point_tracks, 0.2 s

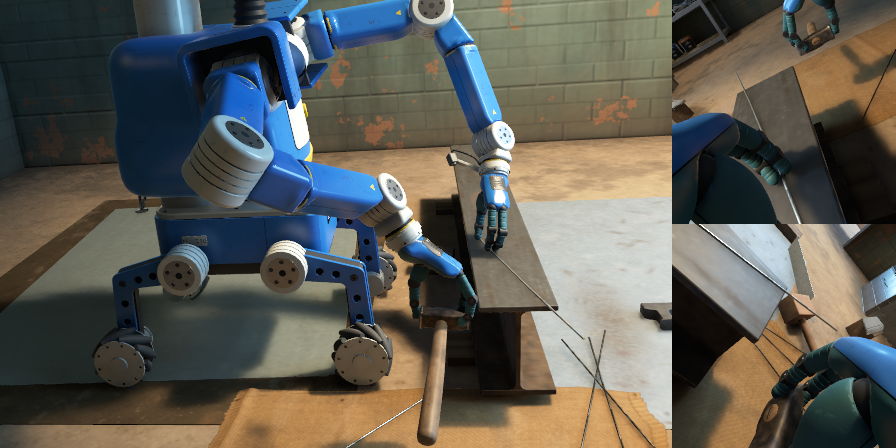R 175 153 1244, 0 97 25, 96 7 -26, 58, tips 14 11 125, 25 79 125, -1 89 126. L 316 32 1543, -15 95 27, -15 -29 95, 59, tips 16 -10 125, 21 -84 125, 4 -84 125. Base. Camera 784, -8 -94 -33
0: (439.8, 244.8, 1.214)
1: (414.6, 309.8, 1.254)
2: (459.9, 314.4, 1.234)
3: (0.014, 0.011, 0.125)
4: (0.025, 0.079, 0.125)
5: (-0.001, 0.089, 0.126)
10: (495.4, 183.6, 1.511)
11: (477.6, 232.6, 1.581)
12: (490.4, 244.1, 1.505)
13: (0.016, -0.010, 0.125)
14: (0.021, -0.084, 0.125)
15: (0.004, -0.084, 0.125)
base: (0.000, 0.000, 0.000)

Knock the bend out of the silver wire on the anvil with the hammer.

0: (439.9, 244.0, 1.214)
1: (418.9, 309.6, 1.251)
2: (455.6, 313.3, 1.235)
3: (0.018, 0.045, 0.118)
4: (0.021, 0.062, 0.123)
5: (0.004, 0.075, 0.123)
10: (507.5, 184.1, 1.511)
11: (489.9, 232.1, 1.584)
12: (499.2, 244.4, 1.508)
13: (0.014, -0.009, 0.124)
14: (0.021, -0.085, 0.125)
15: (0.004, -0.083, 0.125)
